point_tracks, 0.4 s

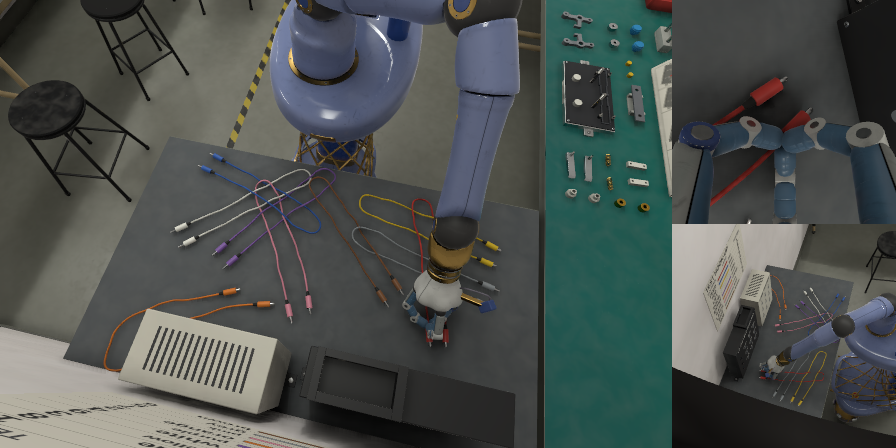R 189 212 776, -4 82 57, -88 24 -41, 2, tips 0 -10 132, 6 3 130, -8 6 133. Base. Camera 809, 2 -39 -92
0: (438.8, 283.9, 0.708)
1: (431.5, 325.1, 0.780)
2: (423.2, 328.8, 0.771)
3: (0.000, -0.010, 0.132)
4: (0.006, 0.003, 0.130)
5: (-0.008, 0.006, 0.133)
base: (0.000, 0.000, 0.000)

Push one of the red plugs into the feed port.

0: (439.4, 283.9, 0.706)
1: (431.3, 325.1, 0.778)
2: (423.6, 328.5, 0.770)
3: (0.000, -0.006, 0.130)
4: (0.005, 0.003, 0.129)
5: (-0.003, 0.002, 0.129)
